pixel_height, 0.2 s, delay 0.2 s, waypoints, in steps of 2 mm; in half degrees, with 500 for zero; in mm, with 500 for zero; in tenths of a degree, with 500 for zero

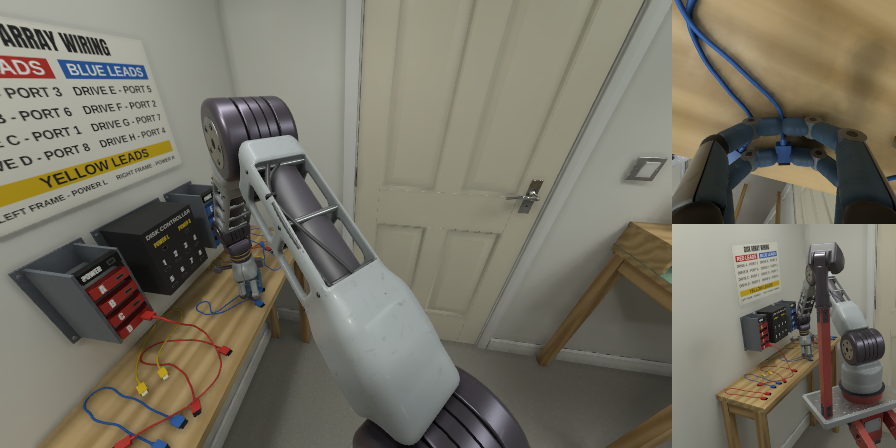R -269 596 559, 7 100 1, -22 0 98, 0, tips 19 -8 129, 18 5 129, -18 13 129, -18 -15 130. Base. Camera 1414, 0 51 86, 100 0 0

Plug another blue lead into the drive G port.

R253289415500500500501t500525478i500465465m500465468r500536466 B500500500
